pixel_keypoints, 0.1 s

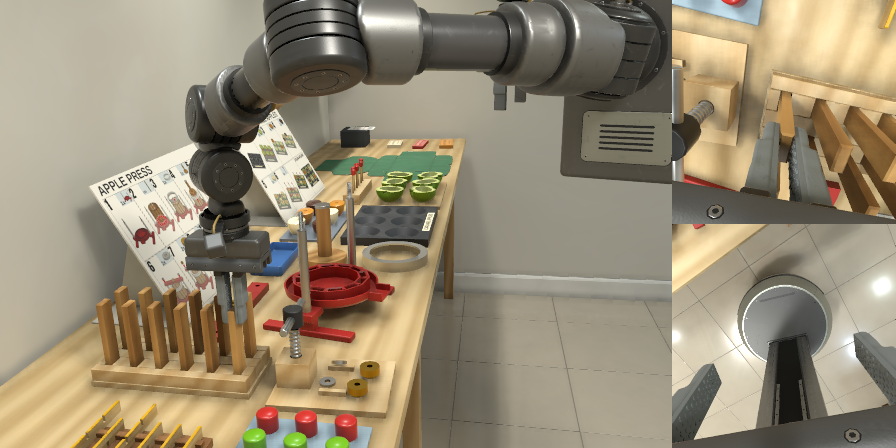R 324 -231 1202, 5 96 29, 53 -27 81, 110. L -147 130 935, 5 96 29, -97 -2 23, 9. Base. Camera 511, -5 -96 -29

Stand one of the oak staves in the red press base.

R674213500 L389498495391616494403618496
